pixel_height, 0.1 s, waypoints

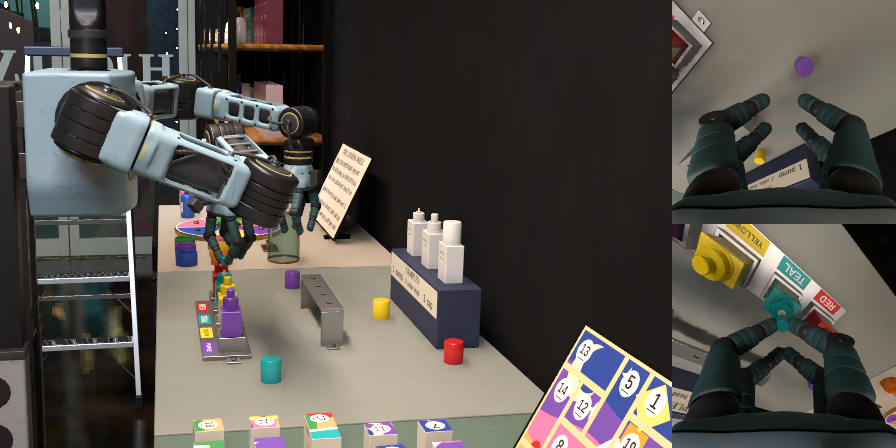R -195 391 1703, 4 100 7, -74 -2 68, 7, tips 18 -13 130, 19 10 131, -19 5 130, -19 -5 129. L -76 373 1909, 0 100 0, 46 0 89, 28, tips 19 22 131, 19 -22 131, -19 -22 131, -19 22 131. Base. Camera 523, 0 19 98, 100 -2 0

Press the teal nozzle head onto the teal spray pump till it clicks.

R230260118500501500493t500523487i500464474m500467475r500533475 L296225149500500500501t500500500i500500500m500500500r500500500
